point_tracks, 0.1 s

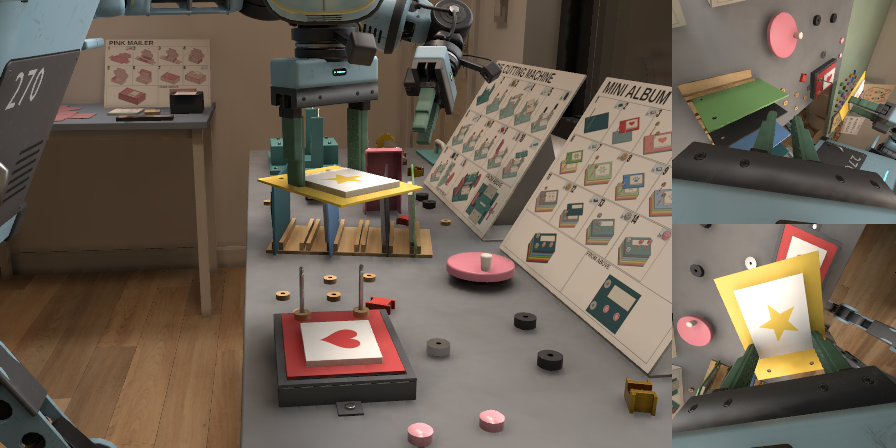R -10 -60 794, 2 96 28, -78 19 -60, 73. L 131 -142 1096, -26 87 -43, -28 -49 -82, 22. Base. Camera 348, 0 -96 -27
0: (324.0, 56.8, 0.761)
1: (358.2, 162.5, 0.822)
2: (291.8, 174.4, 0.767)
10: (436.7, 68.6, 1.148)
11: (418.8, 121.1, 1.079)
12: (423.9, 137.6, 1.113)
base: (0.000, 0.000, 0.000)

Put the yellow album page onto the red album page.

0: (331.6, 78.1, 0.741)
1: (365.5, 187.4, 0.792)
2: (297.9, 196.4, 0.754)
10: (442.7, 67.0, 1.161)
11: (428.1, 131.3, 1.116)
12: (434.2, 141.3, 1.153)
